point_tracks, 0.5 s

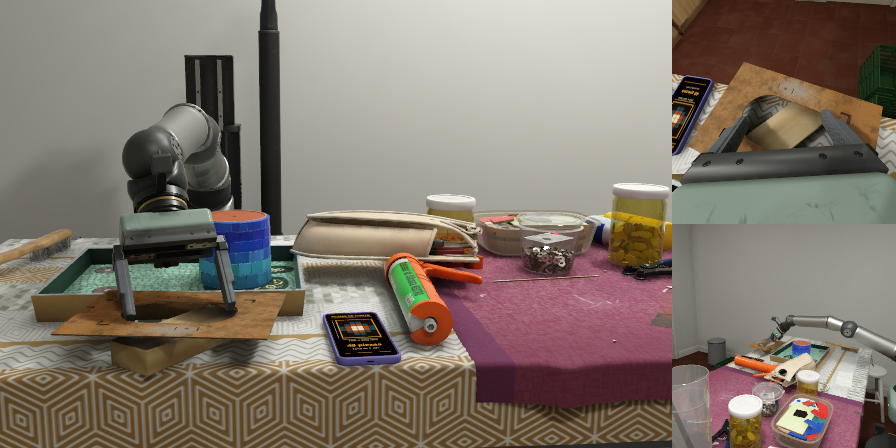R -183 94 828, 28 82 -50, -92 8 -39, 106. Base. Camera 1070, 0 -98 -19
0: (163.5, 219.8, 0.888)
1: (231.7, 296.7, 0.852)
2: (124.6, 309.6, 0.804)
base: (0.000, 0.000, 0.000)

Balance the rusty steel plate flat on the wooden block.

0: (163.5, 227.8, 0.890)
1: (233.3, 304.5, 0.855)
2: (122.8, 318.4, 0.805)
